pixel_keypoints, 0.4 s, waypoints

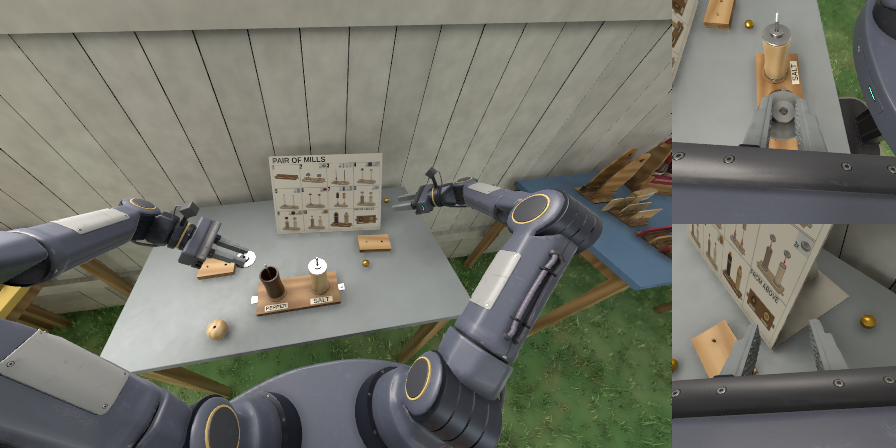R 233 -77 829, -72 9 69, 49 -64 60, 48. L -241 81 571, 79 40 47, 3 73 -68, 21. Base. Camera 697, 0 -68 -73

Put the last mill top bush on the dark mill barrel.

R594454585561462594570450583 L354518502404550515406540489 B500500500
